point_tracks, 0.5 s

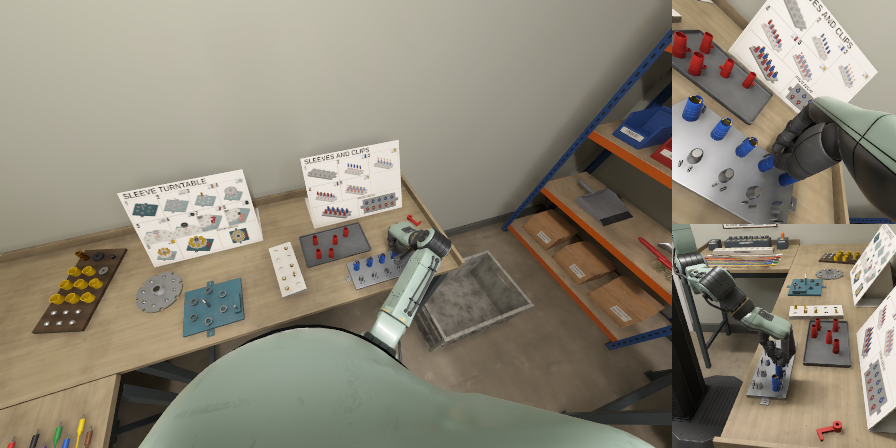R 224 91 951, 6 55 83, -32 -78 54, 0, tips 20 46 148, 30 63 150, 8 63 150, -13 49 75. Base. Head -17 52. Camera 884, 0 -62 -79
0: (399.7, 230.4, 0.851)
1: (396.0, 249.4, 0.945)
2: (393.6, 244.9, 0.956)
3: (0.020, 0.046, 0.148)
4: (0.030, 0.063, 0.150)
5: (0.008, 0.063, 0.150)
6: (-0.013, 0.049, 0.075)
base: (0.000, 0.000, 0.000)
head: (-0.298, 0.908)

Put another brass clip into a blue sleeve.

0: (403.4, 229.7, 0.853)
1: (396.7, 249.4, 0.946)
2: (394.4, 245.0, 0.957)
3: (0.020, 0.049, 0.148)
4: (0.030, 0.060, 0.150)
5: (0.008, 0.061, 0.149)
